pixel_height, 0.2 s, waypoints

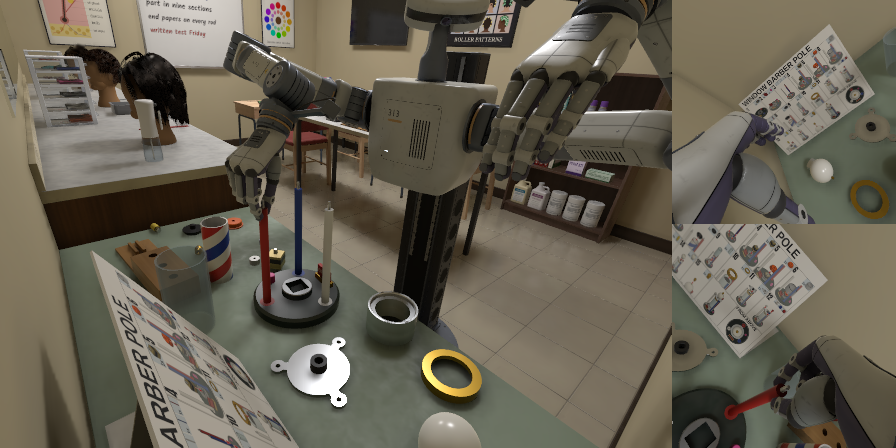R -119 249 557, 1 100 -2, -52 -1 -86, 2, tips 13 35 125, 20 59 126, 7 45 69, -10 42 61, -22 41 56. L 206 87 367, 0 100 0, 80 0 60, 96, tips 15 12 123, 21 -106 124, 4 -106 125, -13 -107 122, -28 -104 102. Base. Camera 470, 2 44 90, 100 -5 0

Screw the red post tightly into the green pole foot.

R261209220500500500498t507510496i497491496m500500499r500500499l501500499 L523155383 B500500500
